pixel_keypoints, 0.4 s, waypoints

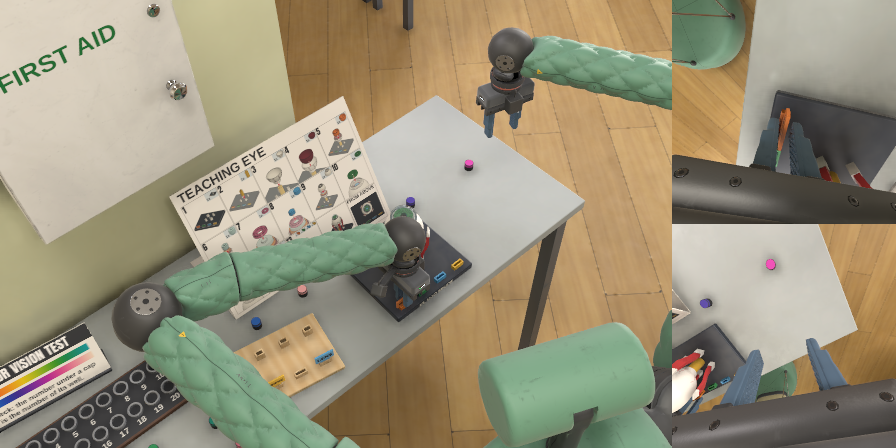R 362 -213 1640, 8 62 78, 92 -34 17, 51. L 147 158 1612, 8 62 78, -62 -58 53, 14. Base. Camera 1418, -8 -62 -78

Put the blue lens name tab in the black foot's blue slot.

R668291500 L562557489557599489567614489
